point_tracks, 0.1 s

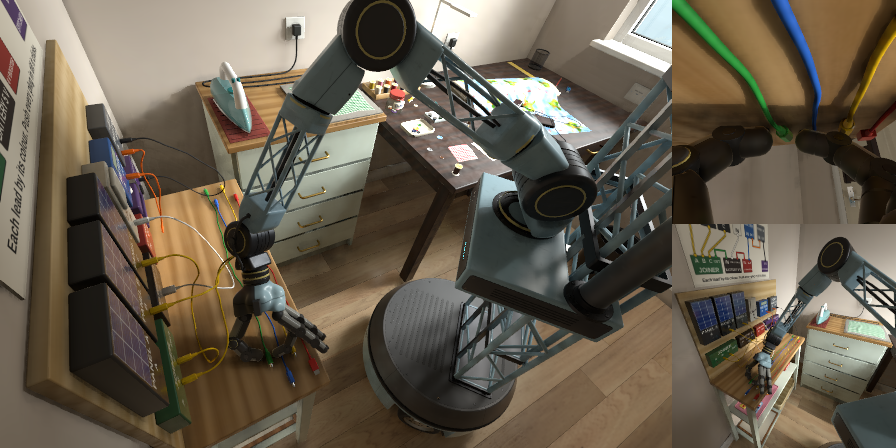R -154 302 745, 12 99 10, 98 -14 13, 20, tips 0 -22 157, 30 125 156, 0 21 160, -30 125 157. Base. Camera 1519, 10 -66 -75
0: (259.6, 305.0, 0.733)
1: (258.5, 357.7, 0.742)
2: (276.1, 354.3, 0.747)
3: (0.000, -0.022, 0.157)
4: (0.030, 0.125, 0.156)
5: (0.000, 0.021, 0.160)
6: (-0.030, 0.125, 0.157)
base: (0.000, 0.000, 0.000)

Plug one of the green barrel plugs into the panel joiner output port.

0: (259.8, 305.7, 0.737)
1: (260.8, 357.7, 0.746)
2: (274.7, 355.1, 0.750)
3: (0.000, -0.018, 0.158)
4: (0.030, 0.126, 0.157)
5: (0.000, 0.016, 0.160)
